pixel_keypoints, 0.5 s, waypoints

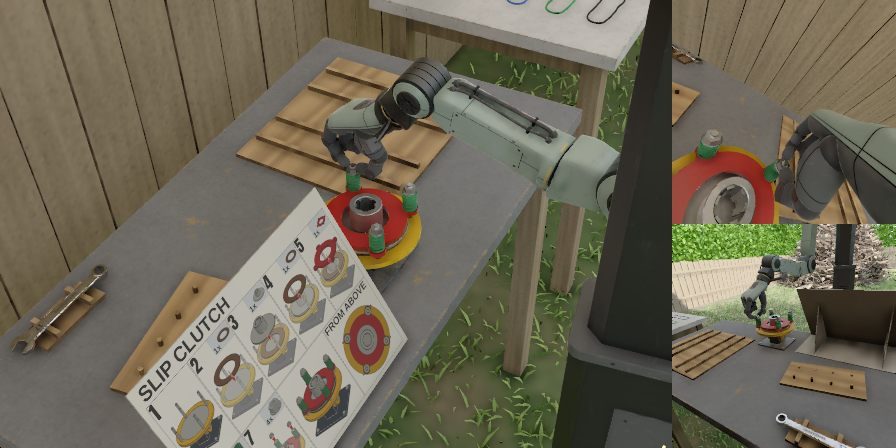R 29 -92 1557, 2 69 72, -71 -51 50, 4, tips 18 39 128, 24 71 131, 8 54 75, -13 52 67. Base. Camera 1149, -6 -72 -69

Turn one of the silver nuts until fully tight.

R515336501525423500504416499t505490501i499508499m500498509r500497508 B500500500
